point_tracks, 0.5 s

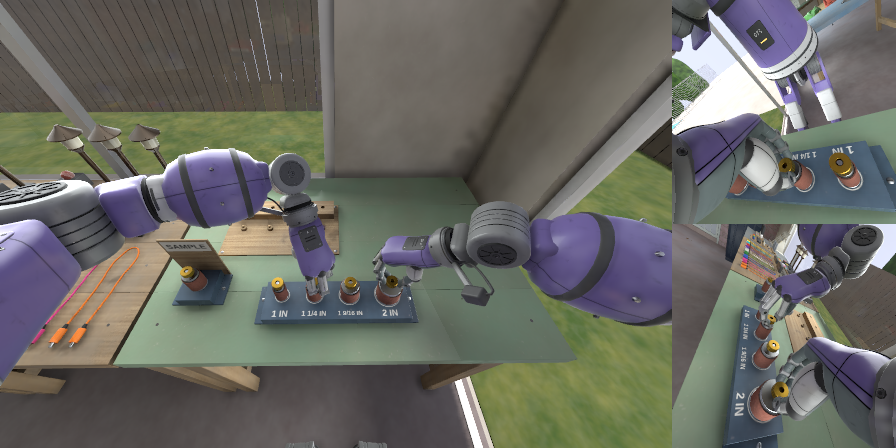R 120 117 472, 1 67 74, -87 -36 34, 17, tips 14 31 124, 23 64 125, 6 61 124, -10 41 57. L -49 119 471, 1 67 75, -45 -66 60, 17, tips 16 -31 124, 24 -63 125, 6 -64 125, -10 -41 57. Base. Head 0 48. Camera 528, 0 -67 -74
0: (404.7, 244.5, 0.383)
1: (400.5, 282.7, 0.465)
2: (383.8, 274.9, 0.478)
3: (0.014, 0.031, 0.124)
4: (0.023, 0.064, 0.125)
5: (0.006, 0.061, 0.124)
6: (-0.010, 0.041, 0.057)
10: (305.4, 245.9, 0.382)
11: (308.2, 272.6, 0.482)
12: (315.0, 287.0, 0.460)
13: (0.016, -0.031, 0.124)
14: (0.024, -0.063, 0.125)
15: (0.006, -0.064, 0.125)
16: (-0.010, -0.041, 0.057)
base: (0.000, 0.000, 0.000)
head: (-0.001, 0.837)

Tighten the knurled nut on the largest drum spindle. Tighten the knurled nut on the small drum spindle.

0: (404.7, 245.3, 0.382)
1: (400.8, 282.7, 0.466)
2: (382.3, 276.1, 0.476)
3: (0.014, 0.030, 0.124)
4: (0.024, 0.065, 0.125)
5: (0.006, 0.063, 0.124)
6: (-0.010, 0.041, 0.058)
10: (306.4, 245.8, 0.380)
11: (306.9, 272.8, 0.480)
12: (316.2, 287.3, 0.458)
13: (0.016, -0.030, 0.124)
14: (0.024, -0.065, 0.125)
15: (0.006, -0.066, 0.125)
16: (-0.010, -0.042, 0.058)
